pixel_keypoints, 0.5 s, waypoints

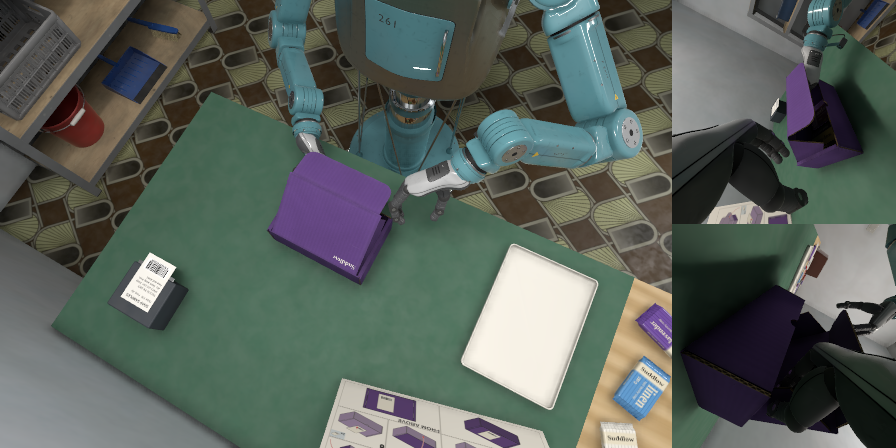R -84 -60 965, -52 85 3, 79 50 -36, 0, tips 15 28 123, 20 40 122, 5 40 121. L 159 -18 837, -3 68 74, 100 1 4, 50, tips 15 -14 125, 21 -79 125, 4 -79 125. Base. Camera 1847, -8 -31 -95

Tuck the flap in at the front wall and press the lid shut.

R490391501459457502465463502t508532487i498483489m501493495 L578416440584465474546478462t500500500i500500500m500500500 B500500500
